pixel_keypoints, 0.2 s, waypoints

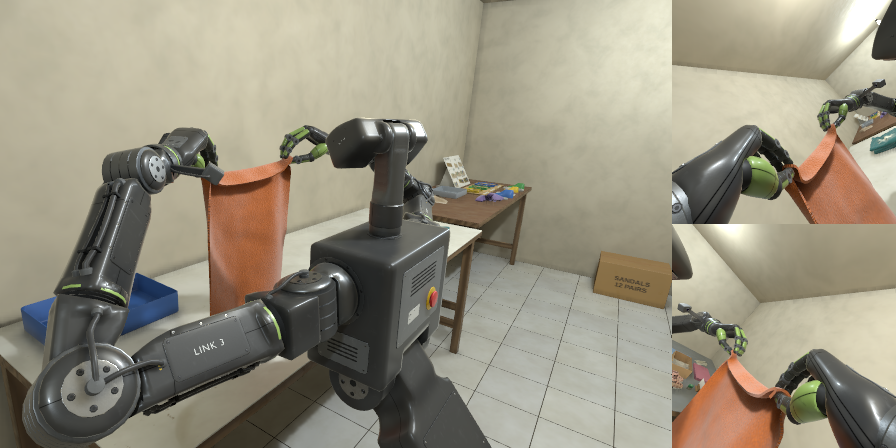R -112 -158 984, -77 60 -23, -45 -76 -47, 0, tips 15 43 122, 21 59 125, 4 58 126, -13 52 122, -28 54 109. L -245 -107 790, 6 32 95, -10 95 -31, 0, tips 17 -43 122, 21 -57 125, 4 -56 125, -13 -52 122, -28 -54 110. Base. Camera 1438, 5 -96 -27

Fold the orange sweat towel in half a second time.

R491361502455405500451398504t502508497i500493498m500495497r500500500l500500500 L347370498371425498373411498t500493498i499507498m500502499r500500500l500500500 B500500500
